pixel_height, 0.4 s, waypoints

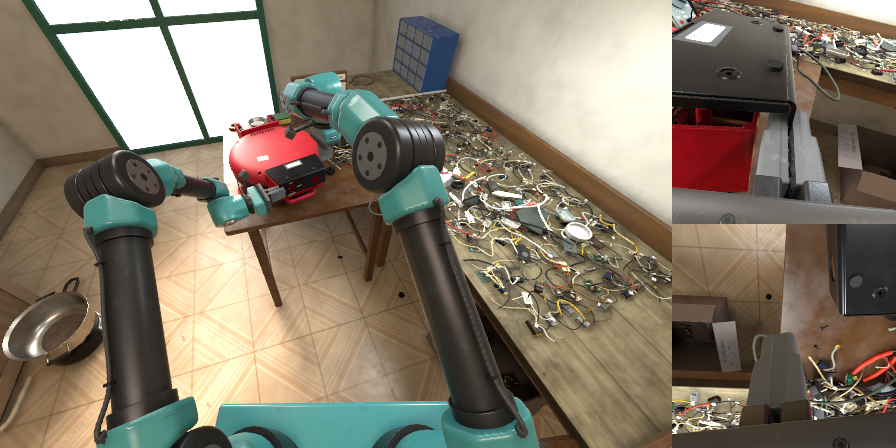R -32 496 717, 0 100 -1, -51 1 86, 0. L -184 624 693, 86 0 51, 51 0 -86, 2. Camera 739, 0 75 66, 100 0 0

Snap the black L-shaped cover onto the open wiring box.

R324154242500500501500 L280191114500500500498
